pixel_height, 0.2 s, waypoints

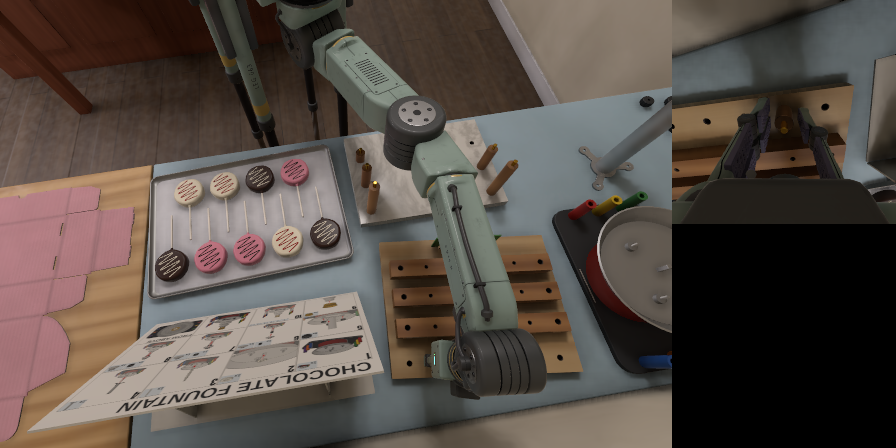R 168 650 4, 0 100 0, -99 0 11, 36. Base. Camera 694, -3 92 40, 100 4 0

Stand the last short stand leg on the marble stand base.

R441362043500500500464 B500500500
